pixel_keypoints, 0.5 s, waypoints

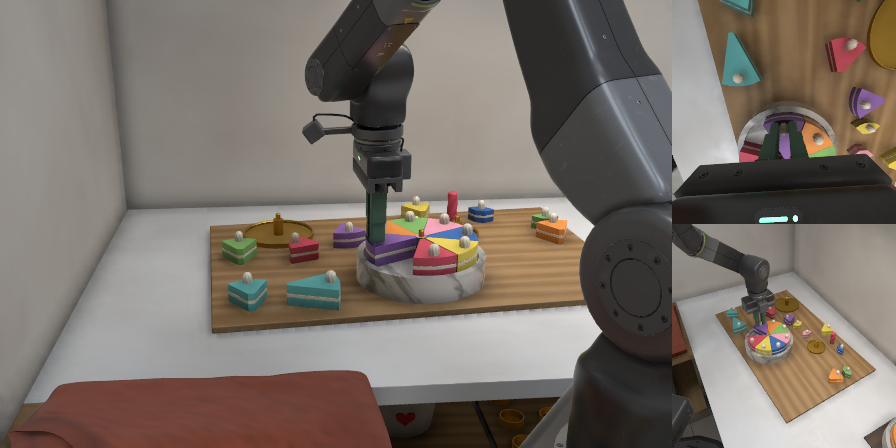R 56 9 1080, 0 94 34, -16 -34 93, 13. Base. Camera 462, 0 -94 -34

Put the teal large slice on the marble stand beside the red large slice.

R540371495542504490535487501 B500500500
